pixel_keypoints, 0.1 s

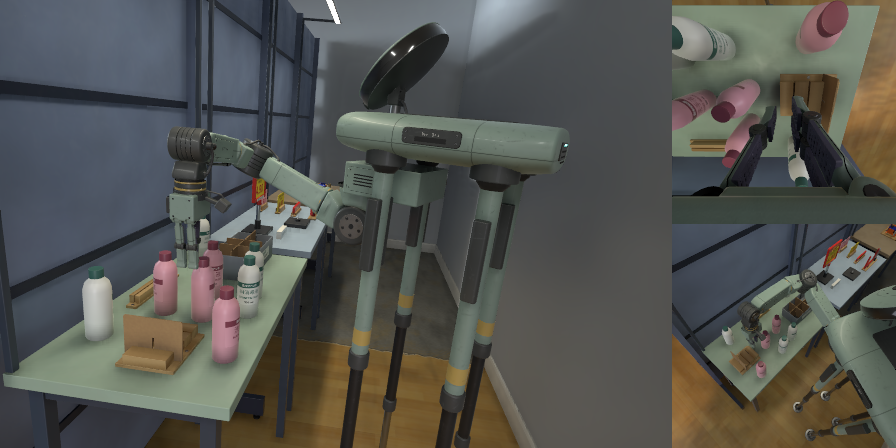R -318 74 875, -9 96 26, -10 25 -96, 19. Base. Camera 517, 9 -96 -25

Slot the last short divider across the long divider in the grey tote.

R342484436347564439338573436 B500500500
